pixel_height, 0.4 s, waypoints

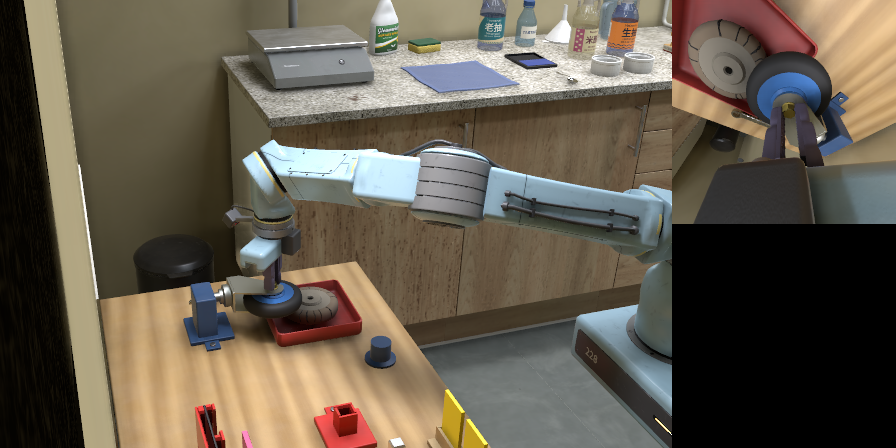R -93 695 1186, -1 100 0, -40 0 -92, 12. Base. Camera 795, 1 45 89, 100 -2 0

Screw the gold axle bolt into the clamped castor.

R274277101500533501488 B500500500
